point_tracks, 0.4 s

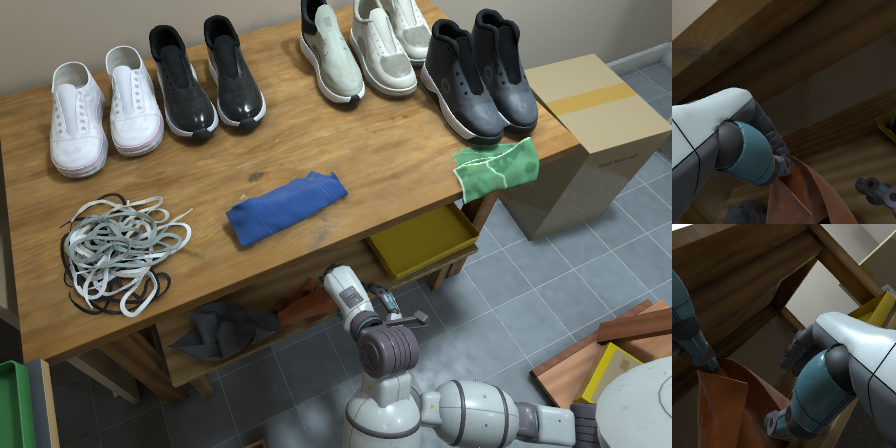R 47 191 1108, -74 -52 42, 64 -74 20, 63, tips 21 16 153, 30 100 154, 6 100 154. L -3 139 1025, -25 10 96, 51 86 4, 0, tips 22 -58 152, 24 -75 154, 9 -56 79. Base. Camera 1495, 1 -56 -83
0: (393.7, 332.3, 1.057)
1: (343.5, 314.9, 1.099)
2: (365.2, 288.3, 1.116)
3: (0.021, 0.016, 0.153)
4: (0.030, 0.100, 0.154)
5: (0.006, 0.100, 0.154)
10: (348.3, 286.6, 0.910)
11: (335.8, 288.8, 1.026)
12: (331.3, 281.2, 1.025)
13: (0.022, -0.058, 0.152)
14: (0.024, -0.075, 0.154)
15: (0.009, -0.056, 0.079)
base: (0.000, 0.000, 0.000)

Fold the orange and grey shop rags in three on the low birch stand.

0: (392.6, 334.0, 1.053)
1: (344.5, 314.0, 1.099)
2: (362.5, 292.1, 1.113)
3: (0.021, 0.024, 0.153)
4: (0.030, 0.092, 0.154)
5: (0.006, 0.092, 0.154)
10: (348.2, 286.7, 0.910)
11: (335.7, 288.8, 1.026)
12: (331.2, 281.2, 1.025)
13: (0.023, -0.066, 0.148)
14: (0.026, -0.065, 0.151)
